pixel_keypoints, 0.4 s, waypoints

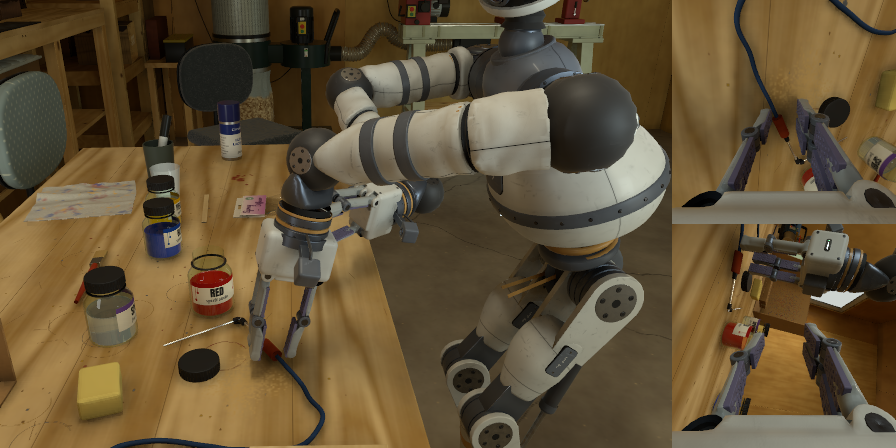R -31 3 847, -76 24 -60, 20 -80 -56, 50. L -75 141 728, -24 92 31, -95 -15 -29, 32. Camera 1209, 0 -92 -40

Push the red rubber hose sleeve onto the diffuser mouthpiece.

R538474500 L504471501428585472490619492
